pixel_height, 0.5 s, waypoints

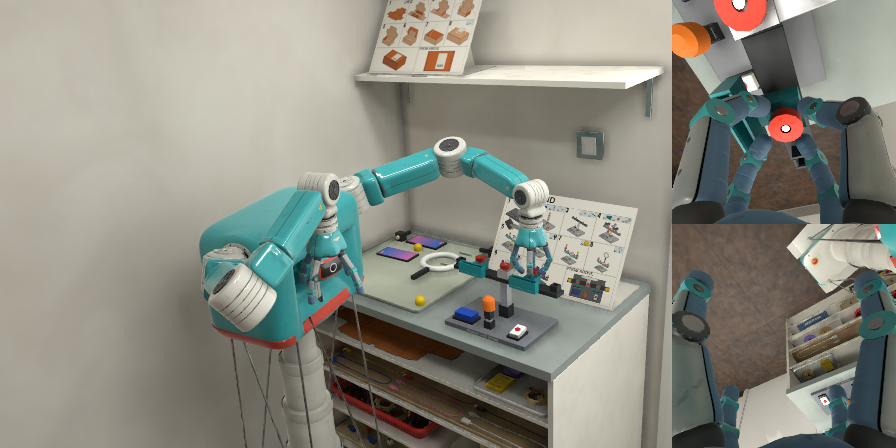R -78 603 1294, 0 100 0, 53 0 85, 126, tips 0 -73 123, 72 0 123, 0 72 123, -72 0 123. L 441 778 1635, 0 100 0, 35 0 94, 34, tips 0 24 123, 24 0 123, 0 -24 123, -24 0 123. Base. Camera 961, -4 34 94, 99 11 0

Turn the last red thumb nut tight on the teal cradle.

R330283358 L531268183500499500491t500494500i495500500m500504500r505500500 B500500500
